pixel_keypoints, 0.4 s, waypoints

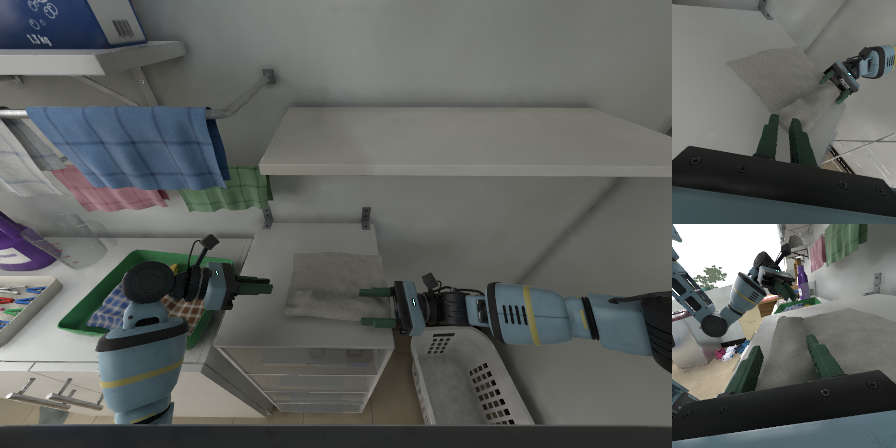R 68 191 519, -100 -1 2, 2 -68 73, 59. L -163 143 515, 80 20 57, 51 29 -81, 16. Base. Head 0 43. Camera 1397, 0 -73 -68

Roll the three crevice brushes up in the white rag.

R579626508529649510527601508 L370587500431597500427585500 B500500500 E499500
